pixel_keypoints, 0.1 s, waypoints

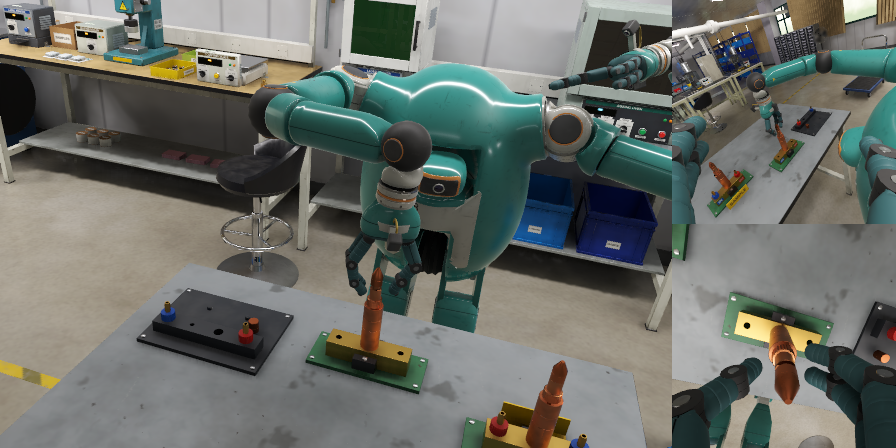R 67 97 917, -14 89 44, -99 -11 -9, 36, tips 0 -28 146, 12 26 146, -12 25 147. L 455 -259 1039, -90 31 -30, -35 -14 93, 126, tips 0 75 145, 12 -74 147, -12 -74 147. Base. Camera 681, 6 -88 -47

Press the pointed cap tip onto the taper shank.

R554490500557591500525587501t500501500i500499501m500501500 L796262499719291500780281500 B500500500
